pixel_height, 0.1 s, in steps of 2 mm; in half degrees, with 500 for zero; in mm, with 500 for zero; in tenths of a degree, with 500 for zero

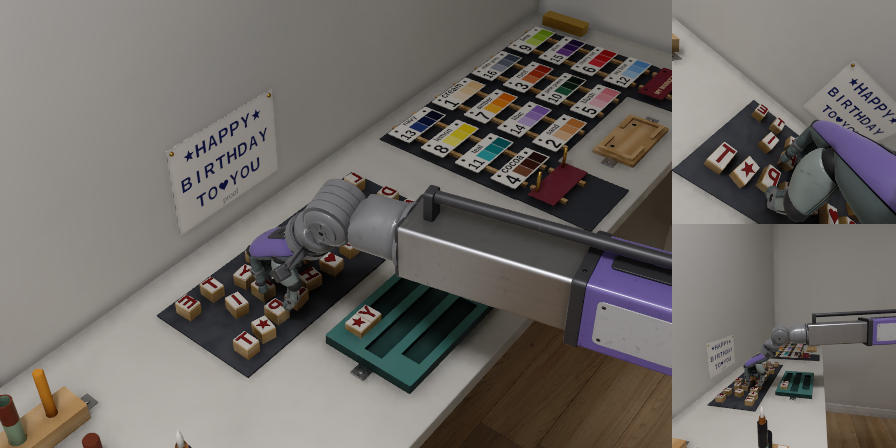R -104 892 922, 0 100 0, -74 0 68, 18, tips 15 22 122, 15 73 123, 7 36 87, -9 31 79, -18 32 70. Base. Camera 1743, -1 64 77, 100 2 0

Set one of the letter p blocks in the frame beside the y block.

R275300418500501500499t500500500i500500500m500500500r500500499l500500501
